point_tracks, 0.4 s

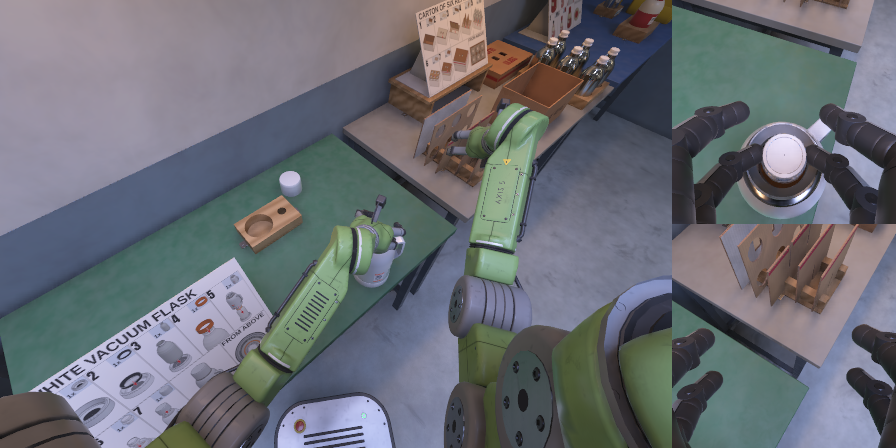R 356 -187 760, 19 -12 97, 96 22 -16, 100, tips 19 -58 146, 18 58 147, -18 58 146, -18 -58 146. L 112 7 744, 35 -15 92, 88 39 -27, 50, tips 18 33 147, 18 -33 147, -18 -23 147, -18 24 148. Base. Camera 846, 0 -57 -82
0: (490.7, 142.3, 0.643)
1: (451.4, 144.8, 0.769)
2: (500.4, 153.4, 0.750)
3: (0.019, -0.058, 0.146)
4: (0.018, 0.058, 0.147)
5: (-0.018, 0.058, 0.146)
6: (-0.018, -0.058, 0.146)
10: (367.8, 235.0, 0.633)
11: (393.2, 231.7, 0.734)
12: (367.1, 220.5, 0.753)
13: (0.018, 0.033, 0.147)
14: (0.018, -0.033, 0.147)
15: (-0.018, -0.023, 0.147)
16: (-0.018, 0.024, 0.148)
base: (0.000, 0.000, 0.000)

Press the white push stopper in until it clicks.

4: (0.018, 0.057, 0.146)
10: (367.5, 236.8, 0.639)
11: (392.7, 233.2, 0.740)
12: (366.9, 222.1, 0.759)
13: (0.018, 0.034, 0.147)
15: (-0.018, -0.015, 0.146)
16: (-0.018, 0.018, 0.147)
